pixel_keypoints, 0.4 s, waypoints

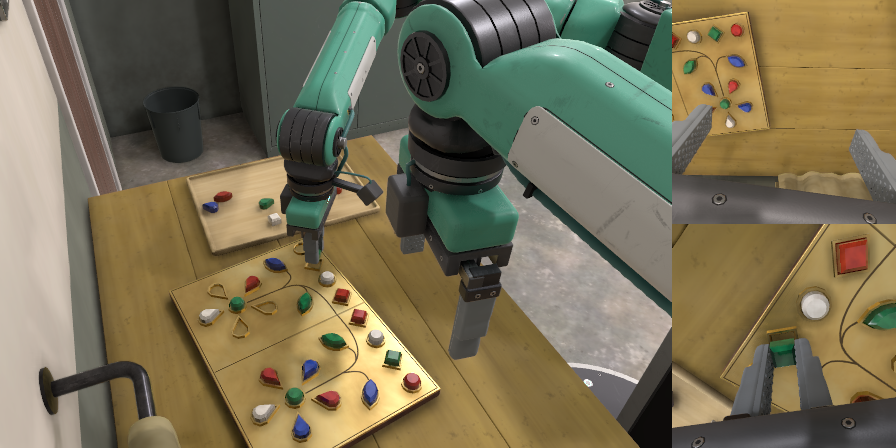R -34 41 894, 0 76 65, -24 63 -73, 18. L 84 53 476, 0 76 65, 23 63 -74, 110. Camera 1465, 0 -76 -65

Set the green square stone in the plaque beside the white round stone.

R474449504480528501474549505 L617419501
